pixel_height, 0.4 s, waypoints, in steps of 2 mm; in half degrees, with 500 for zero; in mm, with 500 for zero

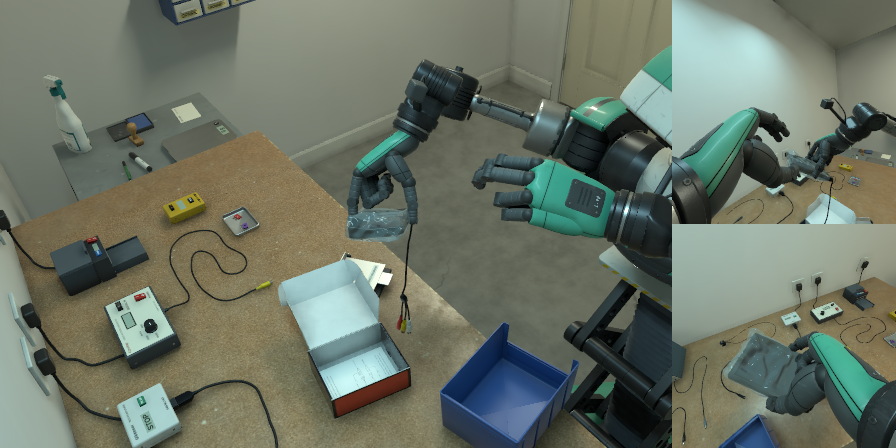R 7 612 744, 5 76 -64, -98 17 12, 50, tips 14 5 124, 15 95 126, 6 45 63, -10 43 56, -22 42 51. L 156 486 634, -55 50 67, 72 69 8, 46, tips 15 -16 124, 24 -77 125, 6 -77 125, -10 -40 66, -21 -39 60. Camera 1862, -7 63 77, 99 11 0

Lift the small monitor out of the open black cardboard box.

R404212633482469505485t503536495i501470500m500500500r500500500l500500500 L502180688475517508500t500501500i500500500m500500500r500500500l500500501
